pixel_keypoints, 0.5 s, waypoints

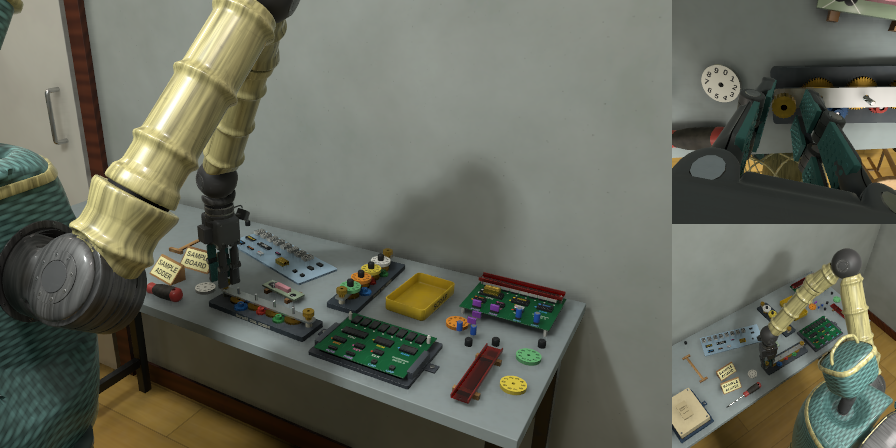R -253 115 1433, 0 92 39, 61 31 -73, 28. Base. Camera 715, 0 -93 -38

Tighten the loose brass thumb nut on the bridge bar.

R385503500378576485400573515 B500500500
